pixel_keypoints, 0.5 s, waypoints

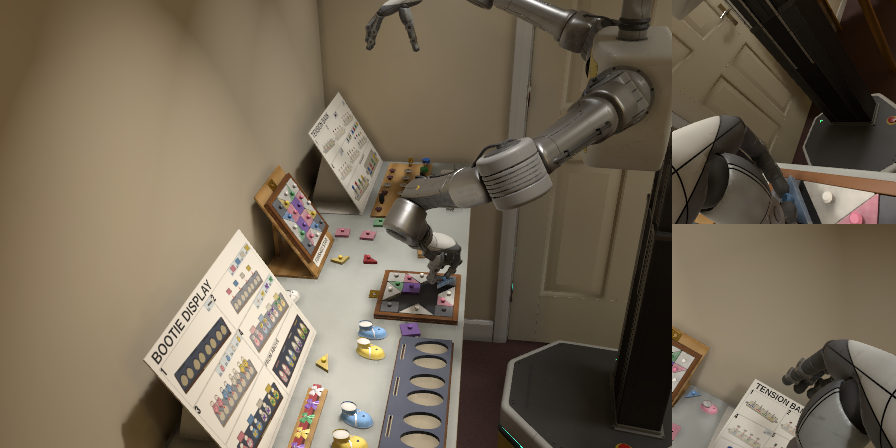R 149 -468 1616, 1 87 49, -94 -15 29, 104, tips 9 -10 133, 25 112 135, 7 113 135, -11 113 131. L 258 132 1491, 5 82 57, -84 34 -42, 0, tips 18 -39 122, 19 -63 123, 7 -47 75, -11 -45 66. Camera 880, -6 -88 -47

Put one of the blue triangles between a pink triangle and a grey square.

R557162500 L607523500602584501608579501t500499500i500502499m500500500r500500500
